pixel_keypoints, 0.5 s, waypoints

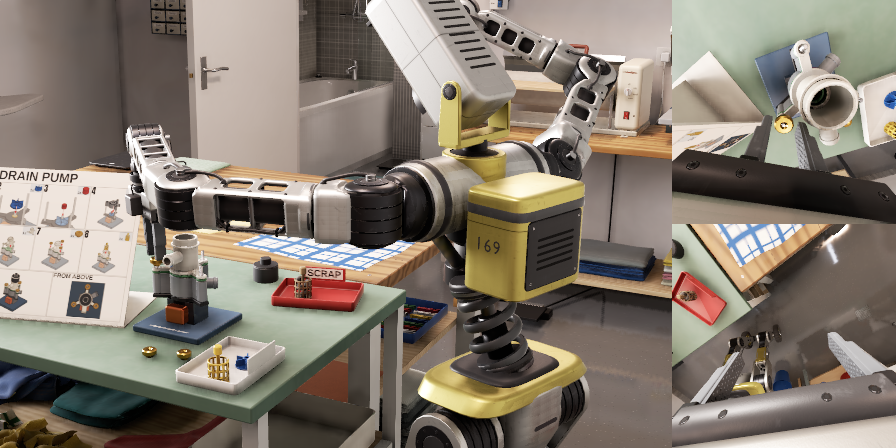R 257 -228 2060, 0 96 27, 74 -18 65, 110. L -335 50 1845, 4 96 27, 52 21 -83, 31. Base. Camera 704, 0 -96 -27

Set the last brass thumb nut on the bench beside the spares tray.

R624249500 L315454502313553501329541502 B500500500
